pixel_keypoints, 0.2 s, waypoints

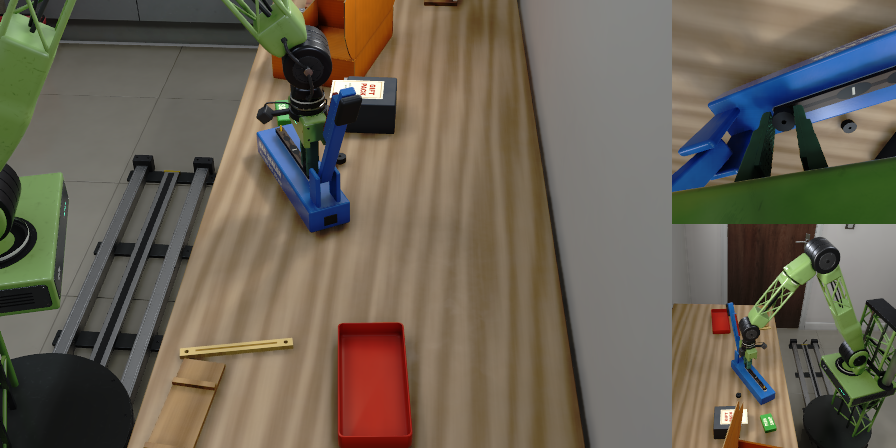R -50 -104 1753, 1 78 62, -30 -59 75, 25. Base. Camera 1088, -2 -78 -62

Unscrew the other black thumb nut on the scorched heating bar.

R471338500476425502471410498 B500500500
